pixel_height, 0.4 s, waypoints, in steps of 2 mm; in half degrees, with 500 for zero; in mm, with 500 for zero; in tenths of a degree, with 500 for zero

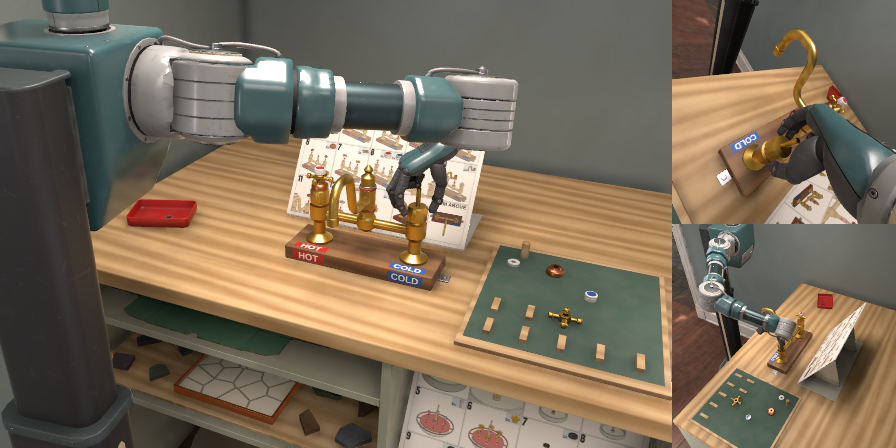R 163 509 1096, -1 100 0, -99 -1 -12, 42, tips 15 18 124, 24 75 125, 6 75 125, -10 40 66, -21 39 59. Base. Camera 1512, 1 45 89, 100 -2 0

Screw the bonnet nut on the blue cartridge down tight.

R417206501499398500501t500500500i500500500m500500500r500500500l500500500 B500500500
